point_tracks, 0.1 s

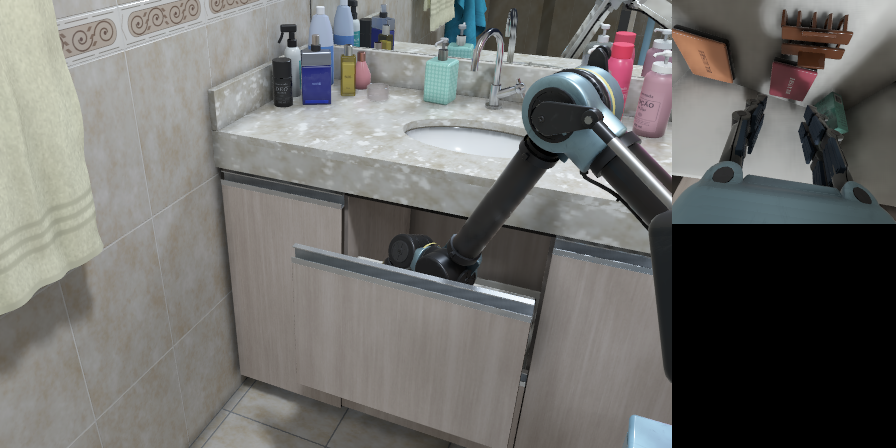R 30 227 1459, -53 67 53, -26 46 -85, 56. Camera 1368, 0 -87 -48
0: (376.4, 288.3, 1.395)
1: (351.7, 310.0, 1.491)
2: (343.7, 329.3, 1.426)

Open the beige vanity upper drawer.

0: (379.0, 289.8, 1.394)
1: (354.6, 309.8, 1.495)
2: (345.5, 332.2, 1.420)
